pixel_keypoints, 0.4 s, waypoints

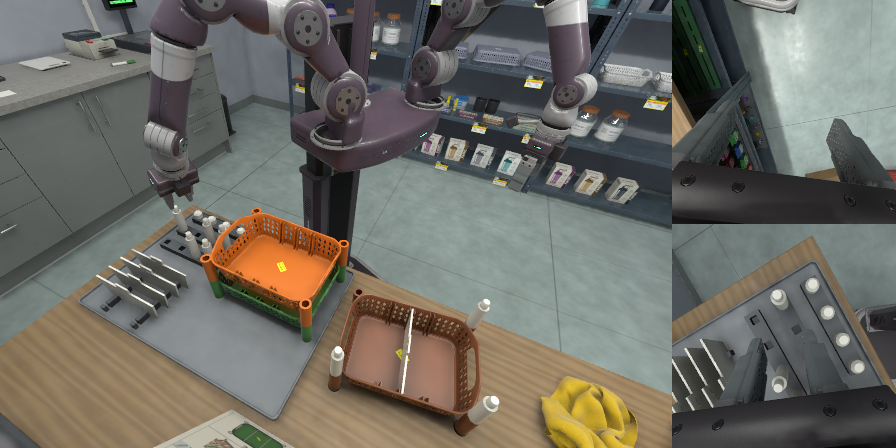R -410 -65 781, -32 48 82, 71 -46 54, 38. L 498 -120 792, -5 73 68, 74 -43 51, 94. Base. Camera 680, 5 -73 -68

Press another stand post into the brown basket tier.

R327420577324463573345453568 L710368500694420500676443500 B500500500
